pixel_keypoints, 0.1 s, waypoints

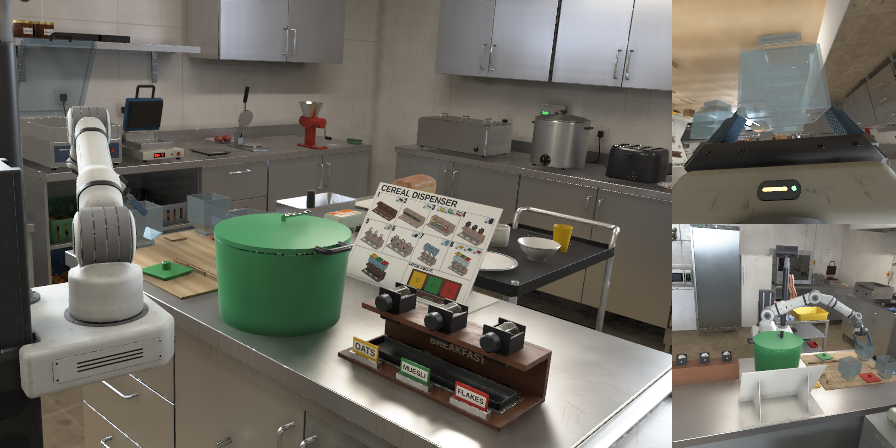R -632 -51 2130, 47 58 67, -70 -21 68, 110. Base. Camera 641, 5 -97 -25

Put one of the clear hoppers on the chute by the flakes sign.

R276444506313485506292473506 B500500500
